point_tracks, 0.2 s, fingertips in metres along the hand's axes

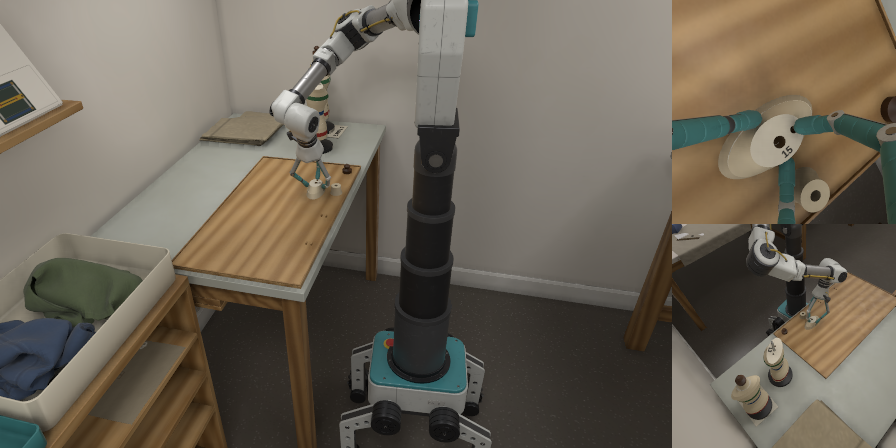R -65 -138 1707, 9 53 84, 96 -29 7, 37, tips 0 -29 198, 15 9 196, -23 17 198. Base. Camera 1652, -3 -84 -55
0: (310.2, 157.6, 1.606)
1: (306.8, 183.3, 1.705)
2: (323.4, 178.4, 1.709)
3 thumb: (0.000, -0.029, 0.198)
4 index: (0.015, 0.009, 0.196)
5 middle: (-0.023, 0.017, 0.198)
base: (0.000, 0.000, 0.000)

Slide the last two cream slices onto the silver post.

0: (310.0, 153.6, 1.599)
1: (309.7, 178.8, 1.698)
2: (320.2, 175.7, 1.701)
3 thumb: (0.000, -0.013, 0.194)
4 index: (0.007, 0.005, 0.194)
5 middle: (-0.008, -0.006, 0.191)
